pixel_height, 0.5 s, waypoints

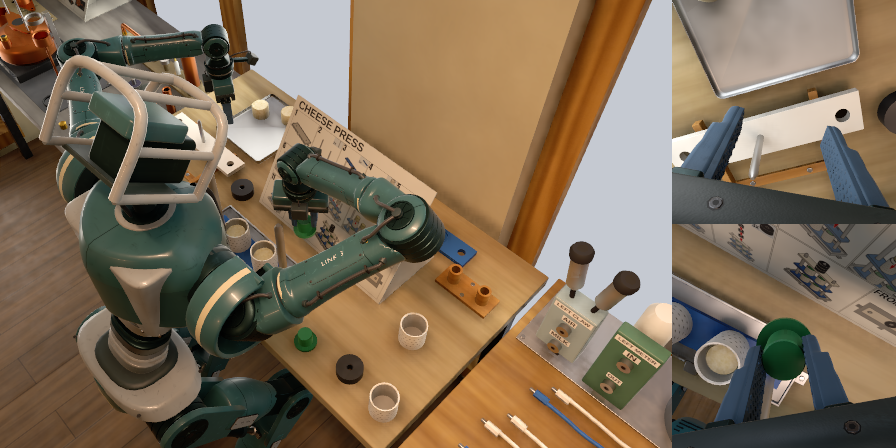R -68 1043 836, 2 99 15, 100 0 -8, 31. L -281 1079 1229, 0 100 -1, 25 -1 -97, 63. Base. Camera 1213, 0 78 62, 100 0 0

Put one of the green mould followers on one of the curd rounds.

R251213144501490501470 L226110134 B500500500
